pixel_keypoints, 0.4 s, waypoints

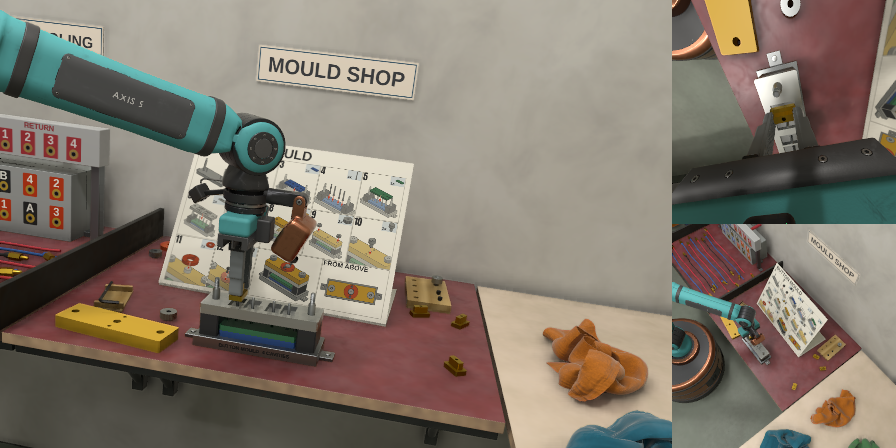R -153 95 963, -11 96 25, 15 -23 96, 26. Base. Camera 444, 11 -96 -24

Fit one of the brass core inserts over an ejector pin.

R408493505401604518405598492 B500500500
